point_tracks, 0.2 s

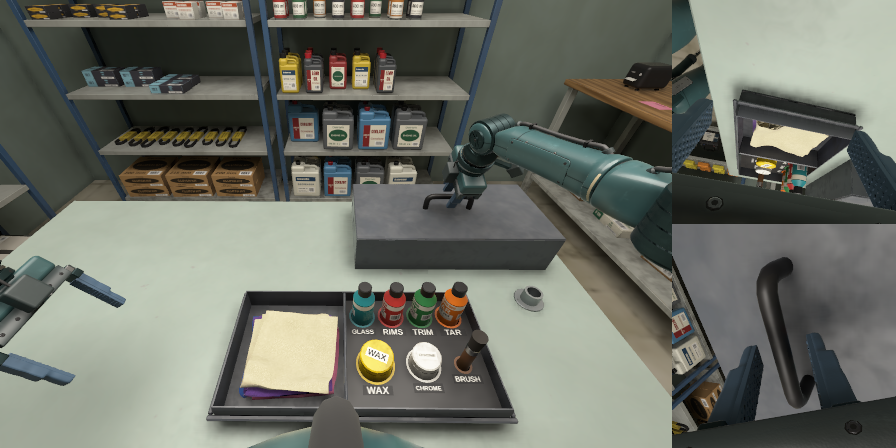R 281 -69 706, 0 44 90, 0 90 -44, 36. L -358 162 420, 57 64 53, 1 -64 77, 108. Base. Head 0 40. Camera 544, 0 -77 -64
0: (470.0, 164.1, 0.598)
1: (447.3, 185.2, 0.718)
2: (451.4, 204.7, 0.694)
10: (-8.3, 291.8, 0.357)
11: (115.8, 296.9, 0.469)
12: (56.9, 380.2, 0.371)
base: (0.000, 0.000, 0.000)
head: (0.000, 0.697)

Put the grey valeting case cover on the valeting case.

0: (468.0, 167.3, 0.609)
1: (445.9, 187.6, 0.729)
2: (449.8, 206.9, 0.704)
10: (-7.9, 291.5, 0.357)
11: (115.9, 297.0, 0.469)
12: (56.7, 380.1, 0.371)
head: (0.000, 0.698)
